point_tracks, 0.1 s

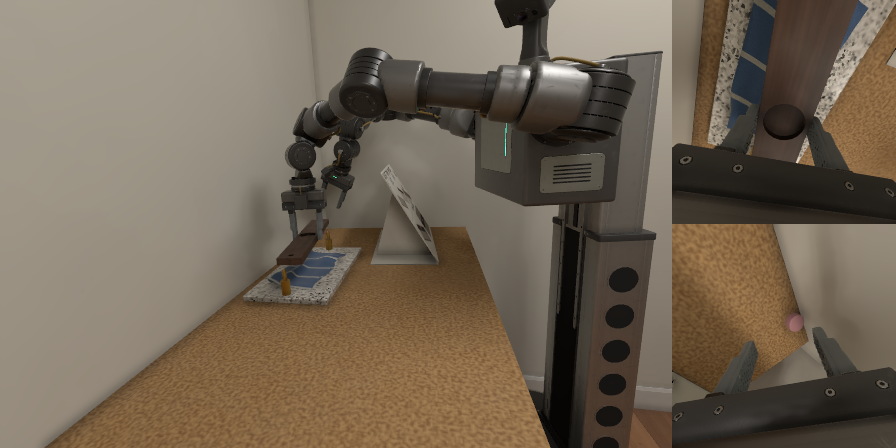R -20 -88 1297, -28 81 51, -85 -46 25, 66. L -76 30 921, 8 98 21, 99 -5 -14, 56. Base. Camera 339, -8 -97 -21
0: (338.7, 171.3, 1.235)
1: (339.4, 204.6, 1.286)
2: (320.0, 194.6, 1.307)
10: (302.5, 189.5, 0.896)
11: (320.7, 233.5, 0.916)
12: (292.9, 234.8, 0.926)
base: (0.000, 0.000, 0.000)

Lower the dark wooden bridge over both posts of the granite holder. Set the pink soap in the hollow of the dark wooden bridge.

0: (338.8, 171.3, 1.234)
1: (335.8, 205.9, 1.269)
2: (323.9, 193.7, 1.323)
10: (303.3, 191.0, 0.924)
11: (318.8, 234.1, 0.941)
12: (296.1, 234.5, 0.957)
